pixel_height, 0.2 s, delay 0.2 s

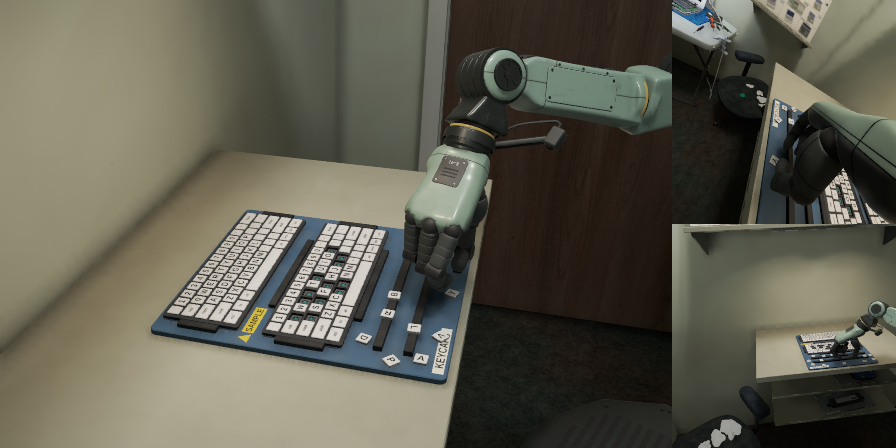R 147 504 787, 0 100 0, -55 0 -84, 9, tips 22 36 129, 24 77 130, 8 52 90, -13 48 80. Base. Camera 537, 0 47 88, 100 0 0

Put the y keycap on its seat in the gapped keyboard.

R450282026t500500500i500500500m500500499r500500500 B500500500
